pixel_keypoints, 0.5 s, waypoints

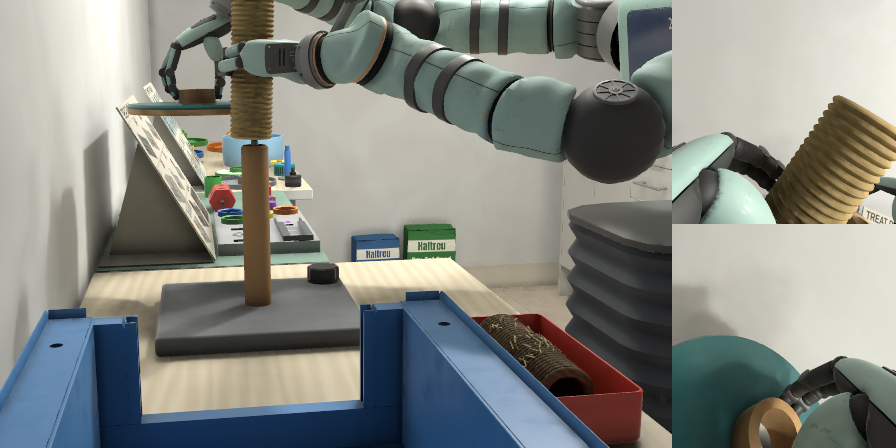R -204 -193 1301, 0 98 19, -99 3 -16, 46, tips 13 9 105, 17 67 105, 4 68 105. L -105 -200 1116, -30 -1 95, 95 -3 30, 46, tips 13 -9 105, 18 -68 105, 4 -68 105. Base. Camera 1152, -1 -98 -19

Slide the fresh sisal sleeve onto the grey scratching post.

R357175500378300499342301501t501533492i500479495m501488497 L440353516438365513398365517t501470493i499517496m500511497 B500500500
